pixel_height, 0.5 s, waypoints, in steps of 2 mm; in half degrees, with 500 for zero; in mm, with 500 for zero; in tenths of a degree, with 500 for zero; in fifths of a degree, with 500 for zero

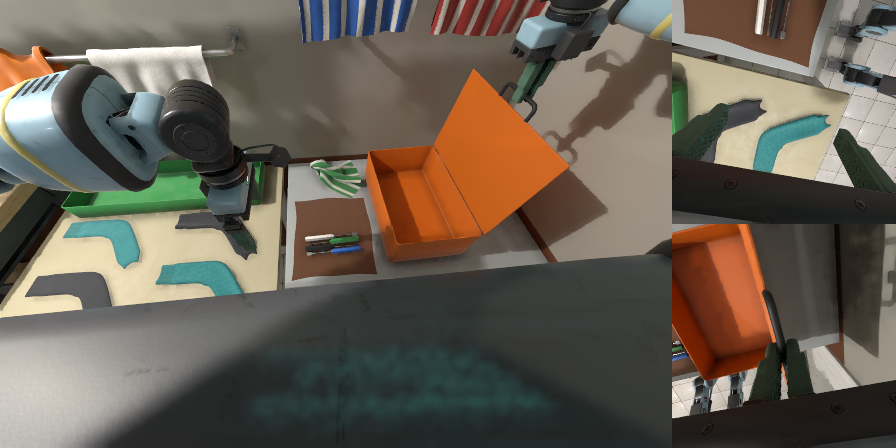R 377 237 461, 13 99 1, 98 -13 13, 8. L -165 368 250, 0 100 1, 10 1 -100, 110. Base. Head -6 57. Camera 1393, 0 84 54, 100 0 0

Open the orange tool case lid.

R526096576499501499498 L252218512 B500500500
